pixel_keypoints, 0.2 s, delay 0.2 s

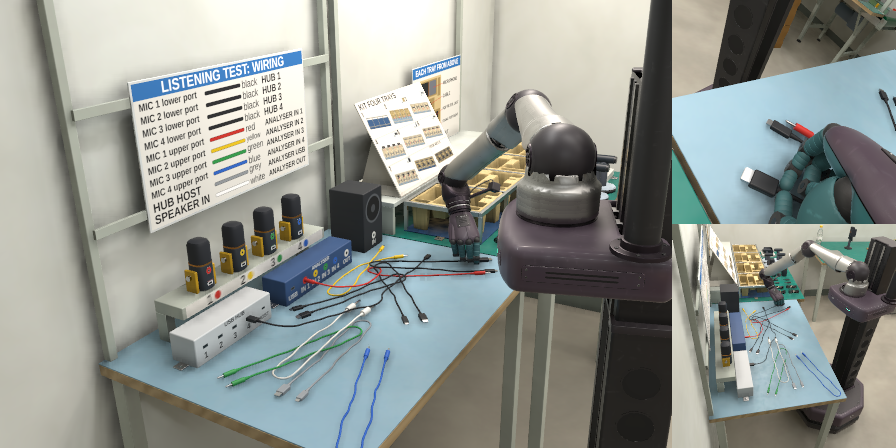R 364 103 1763, 21 92 34, -6 36 -93, 0, tips 18 37 106, 19 53 107, 6 43 73, -10 40 65, -21 39 59. Base. Camera 729, -4 -93 -35

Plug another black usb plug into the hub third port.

R631488497t501504498i501496498m500500497r500501496l500501497 B500500500
